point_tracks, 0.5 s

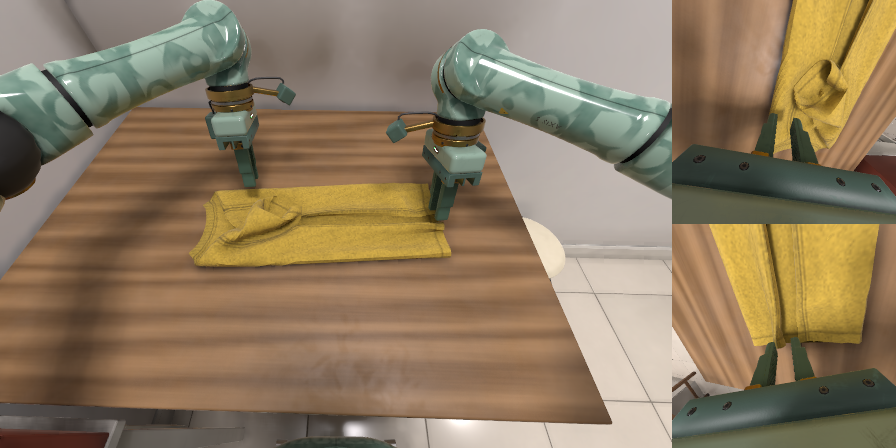R 177 -27 487, 3 80 60, -8 -60 80, 20. L -157 -88 520, 3 80 60, 8 59 -80, 20. Base. Head 0 54. Camera 459, 0 -58 -81
0: (453.0, 139.1, 0.415)
1: (442.3, 213.8, 0.471)
2: (433.6, 200.8, 0.503)
10: (233.3, 107.0, 0.448)
11: (247.7, 180.3, 0.504)
12: (251.2, 170.4, 0.536)
base: (0.000, 0.000, 0.000)
head: (0.002, 0.951)

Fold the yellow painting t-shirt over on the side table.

0: (466.1, 130.8, 0.378)
1: (447.4, 207.3, 0.450)
2: (438.7, 191.2, 0.478)
10: (217.7, 95.2, 0.409)
11: (237.7, 172.2, 0.480)
12: (241.2, 159.3, 0.508)
